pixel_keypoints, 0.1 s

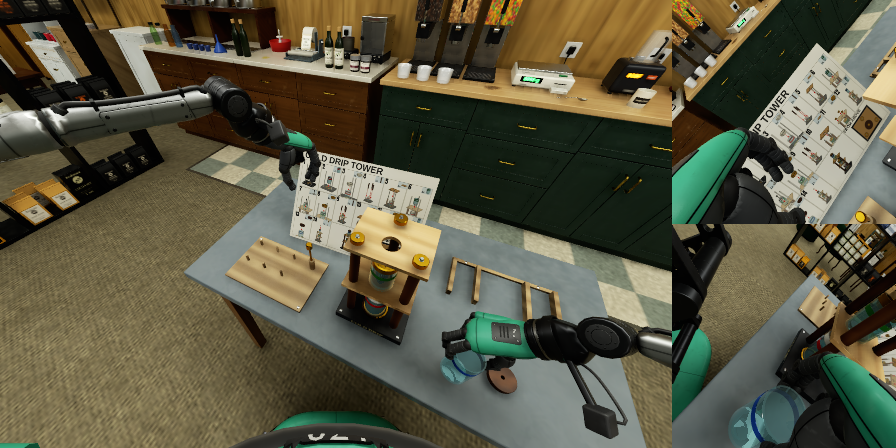R 267 269 485, 0 69 72, -93 -27 26, 51, tips 16 13 124, 23 79 125, 6 79 125, -9 40 64, -21 39 57. L -79 -101 552, 0 69 72, -72 50 -48, 36, tips 15 -21 124, 24 -73 125, 6 -72 126, -10 -40 66, -22 -39 59. Base. Head 0 43. Camera 1387, 0 -70 -72

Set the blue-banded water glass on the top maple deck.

R668655444653699458621681451t501522497i499488499m500487498r500500497l501500498 L458357500t500500500i500499500m500500500r500500500l500500500 B500500500 E499500
